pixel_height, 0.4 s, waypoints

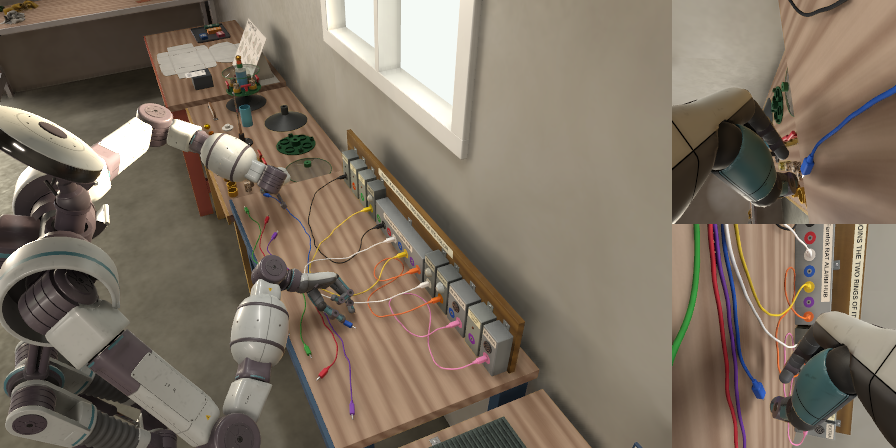R -49 1147 1081, 60 63 -49, 65 -3 76, 9, tips 21 37 153, 23 79 155, 8 54 93. L -341 1149 1755, -61 63 47, -58 3 -81, 9, tips 22 -37 153, 23 -79 155, 8 -54 93. Base. Camera 1194, -4 61 79, 100 7 0

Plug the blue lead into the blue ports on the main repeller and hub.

R344319017500493500501t501501500i500500500m500500500 L267193016501502501499t500500500i500500500m500501500 B500500500
